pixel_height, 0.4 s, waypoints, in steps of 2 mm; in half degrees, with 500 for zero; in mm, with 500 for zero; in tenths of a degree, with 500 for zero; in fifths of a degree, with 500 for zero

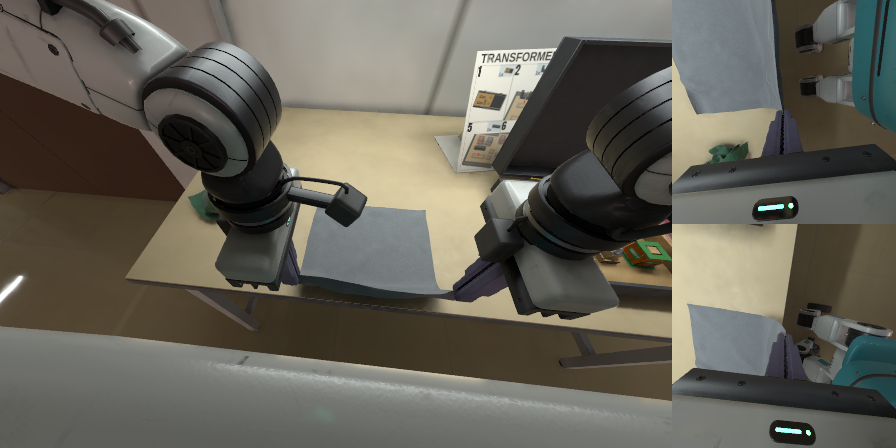R 193 331 113, 0 100 0, -10 0 -99, 2. L -72 333 140, 0 100 1, -10 1 -99, 2. Base. Head 6 54. Camera 1267, 0 81 58, 100 0 0

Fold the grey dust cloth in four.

R462279468500500500498 L292263467500500500499 B500500500
